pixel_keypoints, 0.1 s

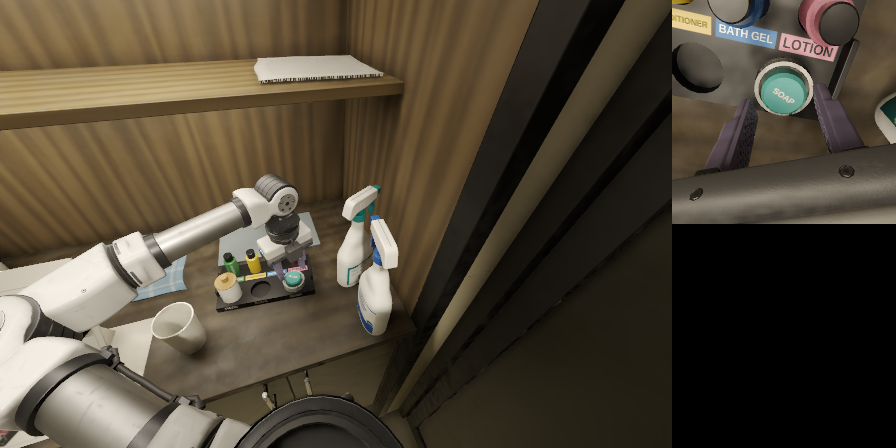R -111 112 612, 0 74 67, 79 -41 45, 48. Base. Camera 643, 0 -74 -67

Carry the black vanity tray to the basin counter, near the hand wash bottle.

R440504473438572468457546485
